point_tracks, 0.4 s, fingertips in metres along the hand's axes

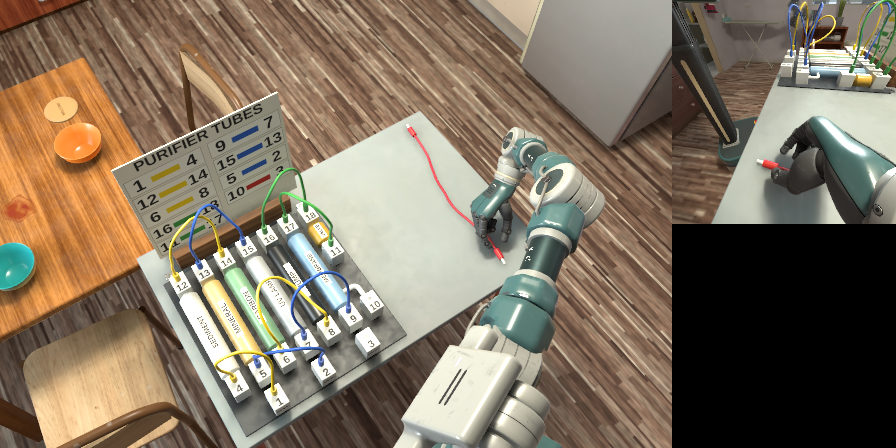R 371 38 1425, 24 87 43, -92 35 -19, 12, tips 15 28 125, 15 66 125, 6 43 74, -10 40 66, -22 39 59. Base. Camera 2092, -1 -50 -87
0: (488.6, 193.1, 1.373)
1: (501.5, 236.9, 1.428)
2: (489.4, 241.8, 1.422)
3 thumb: (0.015, 0.028, 0.125)
4 index: (0.015, 0.066, 0.125)
5 middle: (0.006, 0.043, 0.074)
6 ring: (-0.010, 0.040, 0.066)
7 little: (-0.022, 0.039, 0.059)
base: (0.000, 0.000, 0.000)

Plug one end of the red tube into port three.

0: (490.3, 201.6, 1.384)
1: (503.2, 244.8, 1.438)
2: (491.2, 249.7, 1.432)
3 thumb: (0.015, 0.029, 0.124)
5 middle: (0.006, 0.044, 0.074)
7 little: (-0.021, 0.039, 0.059)
